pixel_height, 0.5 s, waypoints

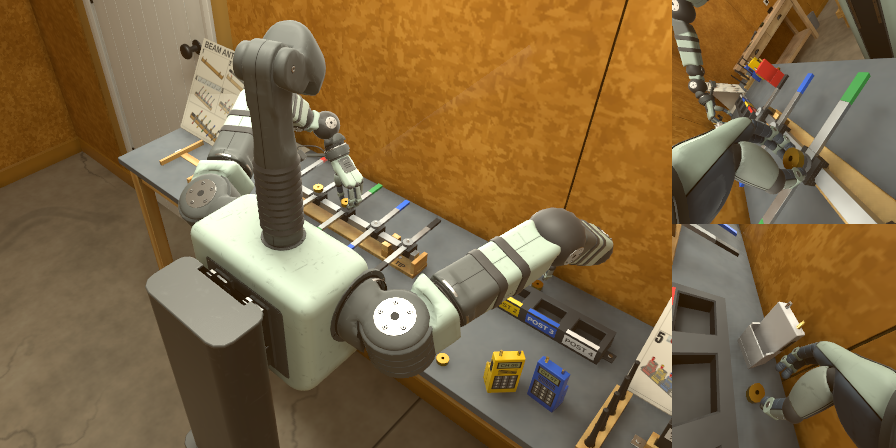R 458 966 968, -10 99 1, 5 -1 100, 35, tips 12 15 104, 20 63 105, 6 63 105, -9 34 55. L 13 939 1190, 1 100 -2, -61 3 80, 20, tips 14 -21 105, 20 -55 106, 5 -53 104, -9 -35 52. Base. Camera 1031, -1 65 76, 100 2 0

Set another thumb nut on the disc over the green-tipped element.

R542268064500500500499t500500500i500500500m500500500r500500500 L346201092501628500485t500495499i500503499m500500500r500500500 B500500500
